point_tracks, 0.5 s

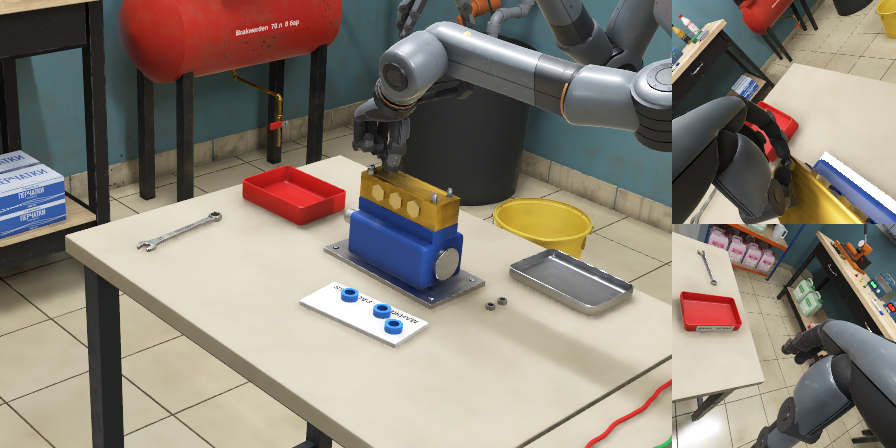R 179 -334 1959, -5 90 43, -100 -6 0, 96, tips 17 -13 122, 29 106 123, 6 107 125, -18 107 121. L 72 -86 1706, -5 90 42, 36 41 -84, 1, tips 17 -33 107, 25 -57 108, 6 -44 71, -13 -40 63. Base. Camera 787, 5 -90 -43
0: (443.6, -36.9, 1.908)
1: (470.2, 33.8, 1.959)
2: (404.0, 29.9, 1.960)
3: (0.017, -0.013, 0.122)
4: (0.029, 0.106, 0.123)
5: (0.006, 0.107, 0.125)
6: (-0.018, 0.107, 0.121)
10: (387.6, 91.2, 1.655)
11: (385.2, 168.9, 1.697)
12: (379.7, 163.9, 1.715)
13: (0.017, -0.033, 0.107)
14: (0.025, -0.057, 0.108)
15: (0.006, -0.044, 0.071)
16: (-0.013, -0.040, 0.063)
base: (0.000, 0.000, 0.000)

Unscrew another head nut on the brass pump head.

0: (443.6, -36.9, 1.908)
1: (470.2, 33.8, 1.959)
2: (404.0, 29.8, 1.960)
10: (389.7, 92.4, 1.652)
11: (390.9, 168.2, 1.703)
12: (377.9, 166.7, 1.706)
13: (0.020, -0.049, 0.099)
14: (0.024, -0.042, 0.099)
15: (0.006, -0.044, 0.066)
16: (-0.013, -0.040, 0.059)
